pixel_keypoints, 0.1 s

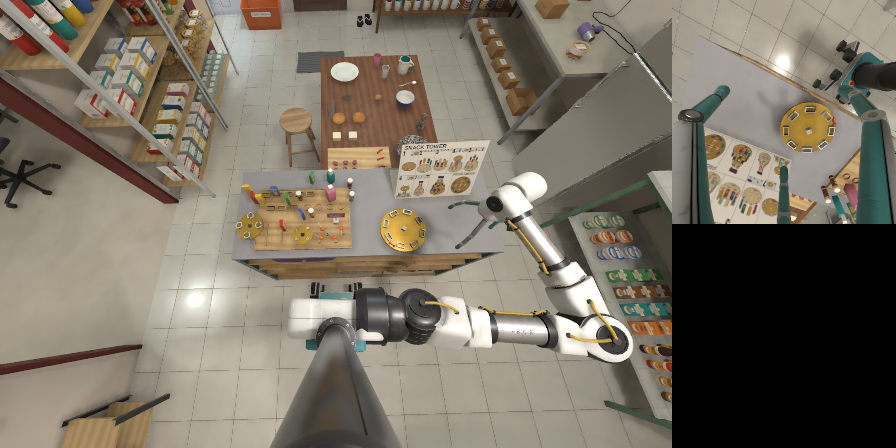R 515 11 886, 1 36 93, -100 -2 1, 175, tips 0 -96 200, 83 48 200, -83 48 200. Base. Head 1 69. Camera 1121, -1 -36 -93

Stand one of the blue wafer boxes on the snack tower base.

R647484500653503500604502500 B500525522
